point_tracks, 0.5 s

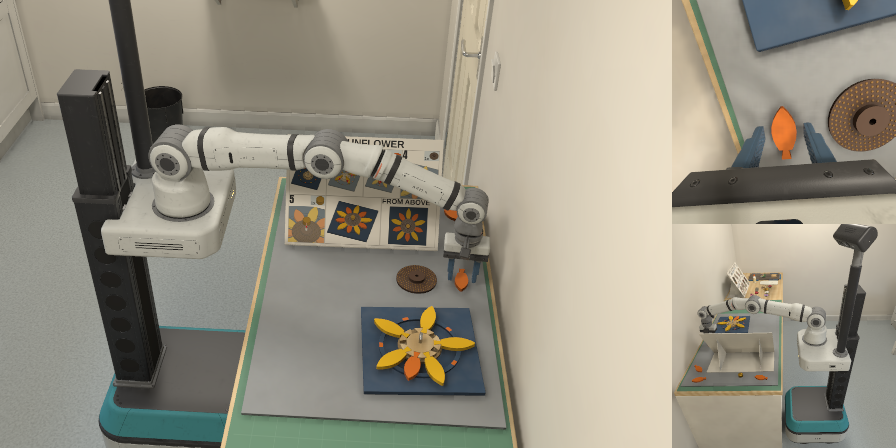R 326 134 1971, -1 79 61, -99 -10 11, 50. Base. Camera 1339, 1 -79 -61
0: (466.7, 238.7, 1.898)
1: (474.9, 276.4, 1.967)
2: (447.7, 273.5, 1.975)
base: (0.000, 0.000, 0.000)

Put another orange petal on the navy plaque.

0: (466.1, 244.4, 1.908)
1: (474.1, 281.6, 1.978)
2: (447.0, 278.6, 1.985)
